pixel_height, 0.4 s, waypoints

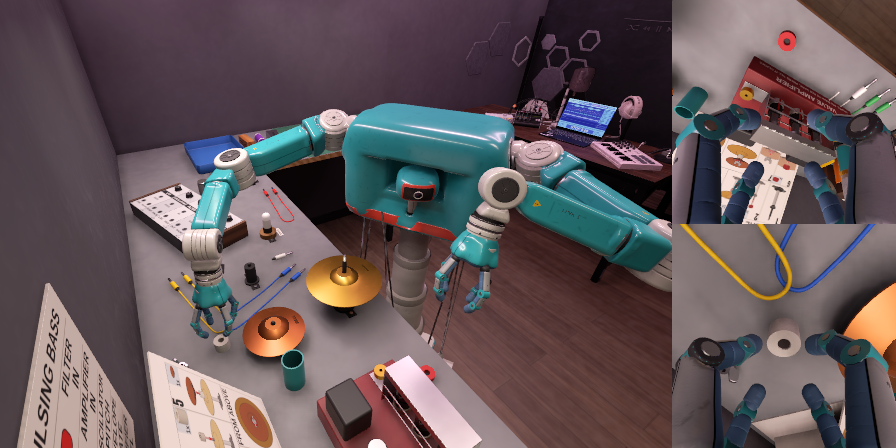R -281 655 558, 2 98 -19, 76 -14 -63, 51, tips 0 -33 124, 32 0 123, 0 32 123, -32 0 123. L 226 471 472, -26 92 -28, 91 33 24, 55, tips 0 34 123, 34 0 123, 0 -34 123, -35 0 123. Base. Camera 725, 0 55 84, 100 0 0

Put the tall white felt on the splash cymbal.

R220340021500500501501i500500500m500500500r500500500 L455295253500500500501t500500500i500500500m500501500r500500500 B500500500
